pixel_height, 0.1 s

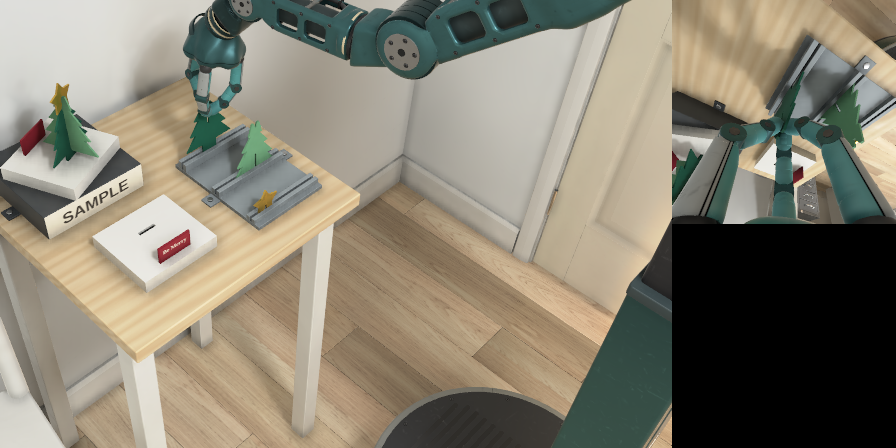R -152 868 1119, -12 99 -12, 73 1 -68, 0, tips 0 -10 152, 6 3 151, -6 3 151. Base. Camera 983, 5 71 70, 100 -7 0

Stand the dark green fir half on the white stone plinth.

R207102123500500500527t500525484i473484477m528484475 B500500500
